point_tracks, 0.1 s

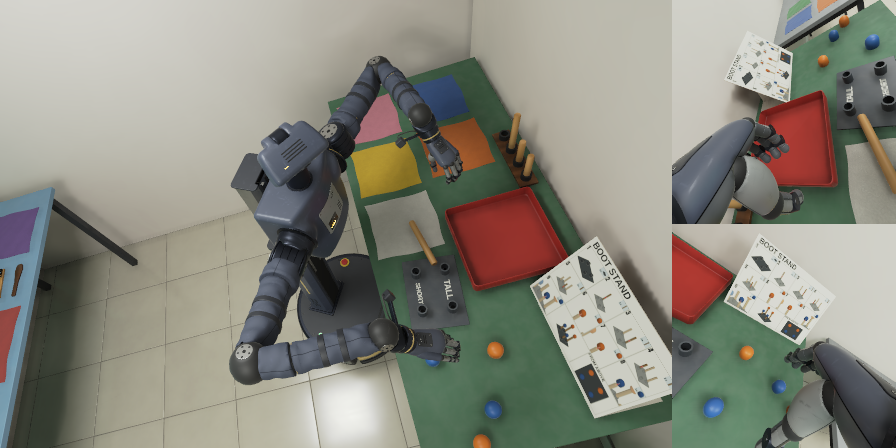R 249 321 1160, 21 50 84, 98 -13 -17, 96, tips 15 -12 123, 21 106 124, 4 106 125, -13 107 122, -28 104 102. L 352 -164 1471, 22 51 83, -59 -61 53, 50, tips 14 -14 124, 21 -79 125, 4 -79 125, -12 -80 122, -28 -82 110. Base. Camera 1489, -21 -50 -84
0: (428.7, 332.5, 1.059)
1: (407.9, 347.6, 1.169)
2: (452.8, 343.8, 1.150)
3: (0.015, -0.012, 0.123)
4: (0.021, 0.106, 0.124)
5: (0.004, 0.106, 0.125)
6: (-0.013, 0.107, 0.122)
7: (-0.028, 0.104, 0.102)
10: (440.2, 150.3, 1.371)
11: (433.6, 167.8, 1.489)
12: (448.7, 179.5, 1.452)
13: (0.014, -0.014, 0.124)
14: (0.021, -0.079, 0.125)
15: (0.004, -0.079, 0.125)
16: (-0.012, -0.080, 0.122)
17: (-0.028, -0.082, 0.110)
base: (0.000, 0.000, 0.000)

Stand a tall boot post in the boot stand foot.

0: (428.7, 332.5, 1.059)
1: (407.9, 347.7, 1.169)
2: (452.8, 343.9, 1.150)
10: (440.6, 141.3, 1.379)
11: (434.0, 159.0, 1.498)
12: (448.7, 170.7, 1.462)
13: (0.015, -0.014, 0.124)
